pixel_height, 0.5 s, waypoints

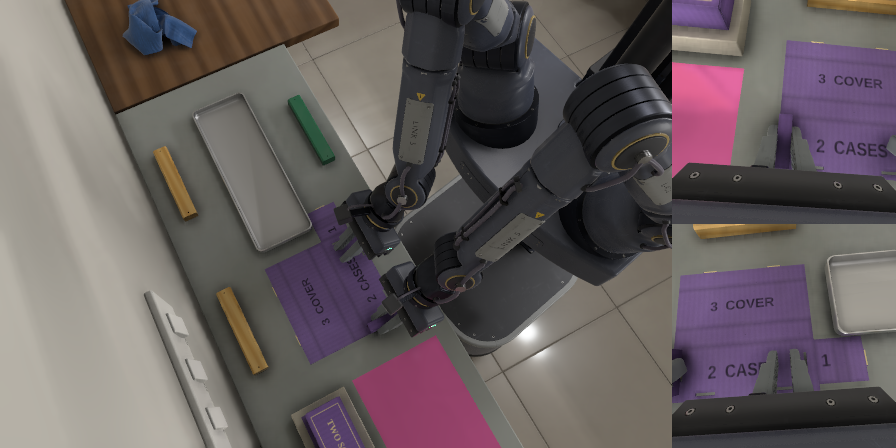R 13 997 327, -45 86 -22, -45 -1 89, 14. L 80 1001 197, -45 86 -23, -46 0 89, 15. Base. Camera 1021, 0 93 36, 100 0 0

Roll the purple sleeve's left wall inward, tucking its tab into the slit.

R327206045500499499490 L381321010500499500497 B500500500
